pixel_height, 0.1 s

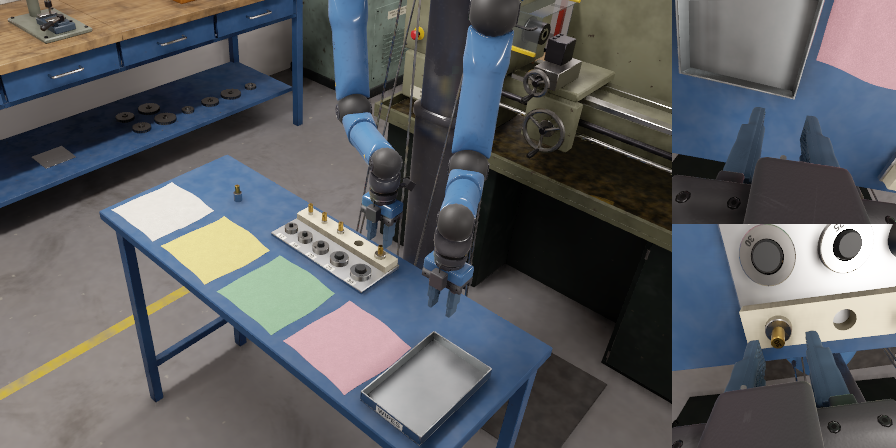R 140 1053 1367, 0 100 0, -76 0 66, 40. L 259 1010 1077, 0 100 0, -75 0 66, 36. Base. Camera 1141, 2 59 80, 100 -3 0

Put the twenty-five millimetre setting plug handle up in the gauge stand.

R368228101500500500500 L441304131500500500500 B500500500
